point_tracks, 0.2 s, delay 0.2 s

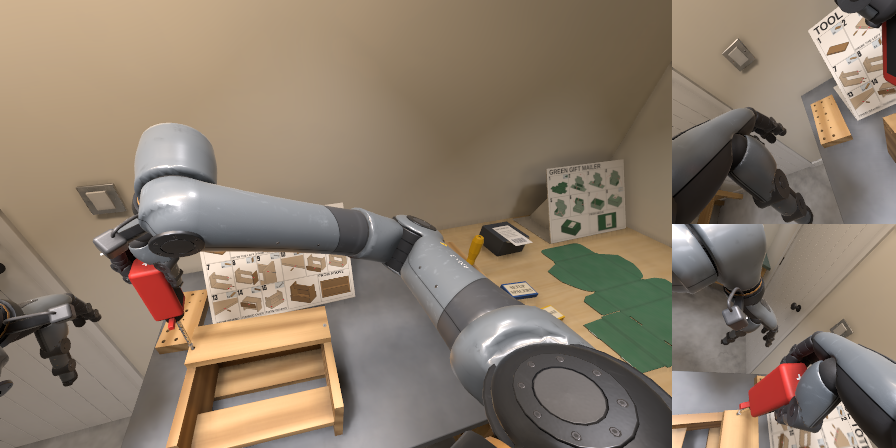R -279 87 394, -3 83 56, -95 -20 25, 35, tips 6 20 122, 26 70 124, 6 71 123, -14 43 56. L -430 200 425, -1 83 55, 48 49 -73, 96, tips 16 11 122, 29 -104 124, 6 -104 124, -18 -105 121. Base. Head -32 34. Camera 649, 0 -83 -56
0: (120.4, 213.5, 0.327)
1: (168.2, 284.1, 0.388)
2: (140.9, 275.1, 0.401)
3: (0.006, 0.020, 0.122)
4: (0.026, 0.070, 0.124)
5: (0.006, 0.071, 0.123)
6: (-0.014, 0.043, 0.056)
10: (30.2, 294.1, 0.359)
11: (67.2, 375.1, 0.383)
12: (84.9, 316.6, 0.467)
13: (0.016, 0.011, 0.122)
14: (0.029, -0.104, 0.124)
15: (0.006, -0.104, 0.124)
16: (-0.018, -0.105, 0.121)
base: (0.000, 0.000, 0.000)
head: (-0.561, 0.594)

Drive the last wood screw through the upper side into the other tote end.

0: (123.1, 217.4, 0.333)
1: (166.4, 285.5, 0.394)
2: (146.9, 279.1, 0.404)
3: (0.017, 0.061, 0.108)
4: (0.024, 0.049, 0.117)
5: (0.006, 0.051, 0.114)
6: (-0.013, 0.043, 0.057)
10: (30.6, 293.9, 0.360)
11: (67.4, 374.6, 0.384)
12: (85.1, 316.4, 0.468)
13: (0.017, 0.011, 0.123)
14: (0.028, -0.104, 0.125)
15: (0.006, -0.105, 0.124)
